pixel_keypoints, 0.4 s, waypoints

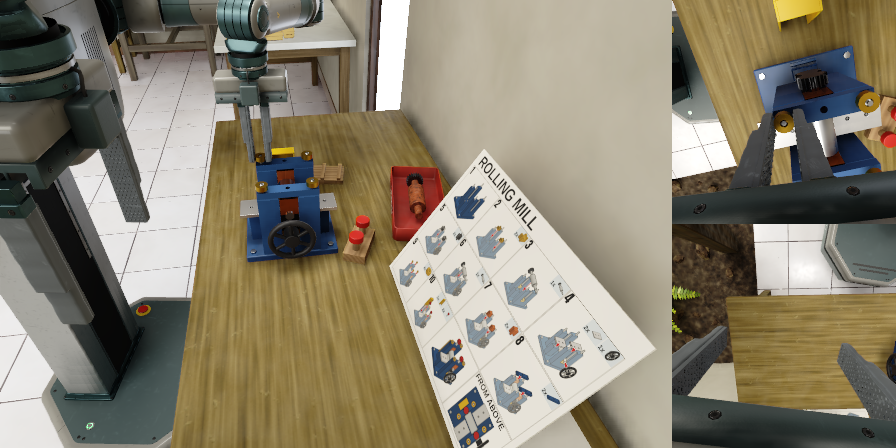R -219 29 425, 0 78 62, 2 -62 78, 128. L -153 -141 893, 0 79 62, 100 -4 4, 22. Base. Camera 1424, 0 -79 -62

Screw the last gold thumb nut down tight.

R225377501236633500302476500 L418310500428401486421390515 B500500500
